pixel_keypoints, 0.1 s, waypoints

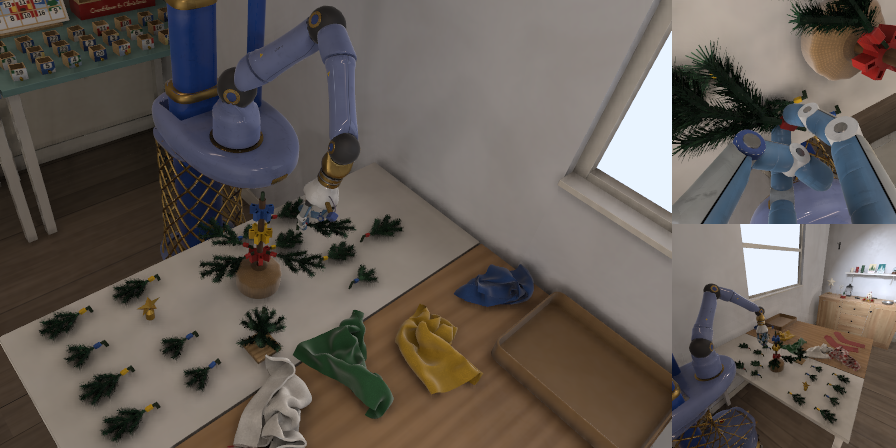R -76 -2 1517, -38 69 61, -90 -43 -7, 16, tips 0 28 102, 9 3 148, -10 3 148. Base. Camera 1211, 13 -72 -68

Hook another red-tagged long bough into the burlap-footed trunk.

R481457472470509476461500479t500500500i481497490m519497490 B500500500
